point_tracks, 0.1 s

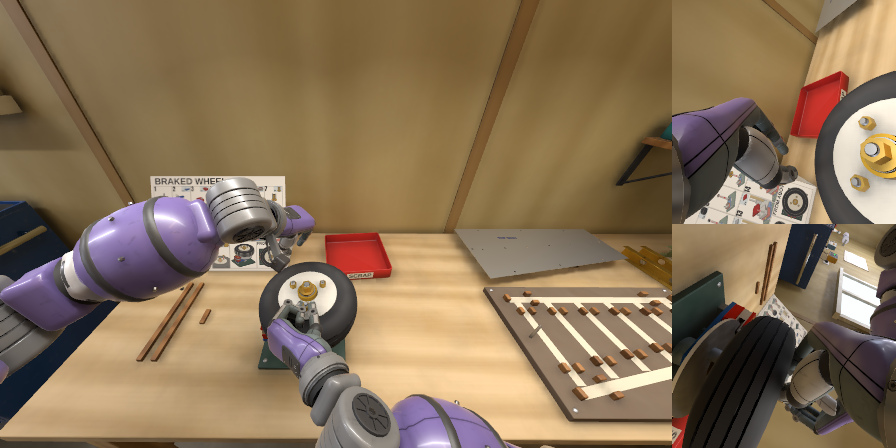R -58 158 424, 13 -34 93, -99 -8 11, 0, tips 15 36 125, 16 57 126, 7 44 70, -10 41 62. L -94 51 508, -23 57 79, -65 51 -56, 9, tips 15 -30 125, 15 -64 125, 6 -44 74, -10 -40 66. Base. Head 0 34. Camera 1357, 0 -83 -56
0: (282.0, 366.3, 0.312)
1: (309.3, 307.3, 0.423)
2: (299.0, 306.1, 0.425)
3: (0.015, 0.036, 0.125)
4: (0.016, 0.057, 0.126)
5: (0.007, 0.044, 0.070)
6: (-0.010, 0.041, 0.062)
10: (298.8, 213.1, 0.413)
11: (288.6, 249.0, 0.500)
12: (298.3, 241.7, 0.516)
13: (0.015, -0.030, 0.125)
14: (0.015, -0.064, 0.125)
15: (0.006, -0.044, 0.074)
16: (-0.010, -0.040, 0.066)
base: (0.000, 0.000, 0.000)
head: (0.001, 0.600)

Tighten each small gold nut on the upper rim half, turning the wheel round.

0: (273.4, 364.8, 0.314)
1: (308.9, 307.9, 0.422)
2: (298.9, 305.7, 0.425)
3: (0.015, 0.038, 0.125)
4: (0.016, 0.056, 0.126)
5: (0.007, 0.044, 0.072)
6: (-0.010, 0.040, 0.063)
10: (298.8, 212.9, 0.414)
11: (288.6, 248.8, 0.500)
12: (298.2, 241.6, 0.516)
13: (0.014, -0.029, 0.124)
